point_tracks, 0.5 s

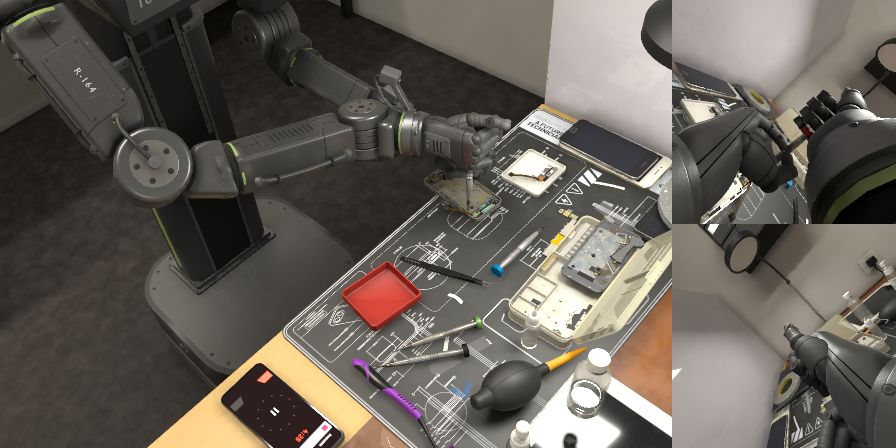R 231 -139 887, 93 -34 13, 33 63 -70, 0, tips 46 84 65, 19 39 48, 4 38 45, -11 35 39, -24 36 53. L 190 -64 930, 10 75 -66, -99 15 3, 0, tips 15 -29 90, 16 -45 92, 6 -37 53, -8 -35 47, -18 -35 43. Base. Camera 763, -11 -65 -75
0: (427.2, 147.2, 0.871)
1: (506.3, 114.2, 0.894)
2: (514.0, 122.1, 0.880)
3: (0.046, 0.084, 0.065)
4: (0.019, 0.039, 0.048)
5: (0.004, 0.038, 0.045)
6: (-0.011, 0.035, 0.039)
7: (-0.024, 0.036, 0.053)
10: (453.5, 120.8, 1.009)
11: (464.8, 177.8, 0.930)
12: (479.1, 175.6, 0.930)
13: (0.015, -0.029, 0.090)
14: (0.016, -0.045, 0.092)
15: (0.006, -0.037, 0.053)
16: (-0.008, -0.035, 0.047)
17: (-0.018, -0.035, 0.043)
base: (0.000, 0.000, 0.000)

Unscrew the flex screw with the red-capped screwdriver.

0: (427.6, 147.1, 0.871)
1: (506.6, 114.0, 0.895)
2: (514.4, 121.9, 0.881)
4: (0.019, 0.041, 0.047)
5: (0.004, 0.040, 0.045)
6: (-0.011, 0.037, 0.038)
7: (-0.024, 0.037, 0.053)
10: (453.7, 120.4, 1.009)
11: (465.4, 177.3, 0.930)
12: (479.7, 175.1, 0.930)
13: (0.016, -0.035, 0.087)
14: (0.017, -0.038, 0.088)
16: (-0.009, -0.035, 0.047)
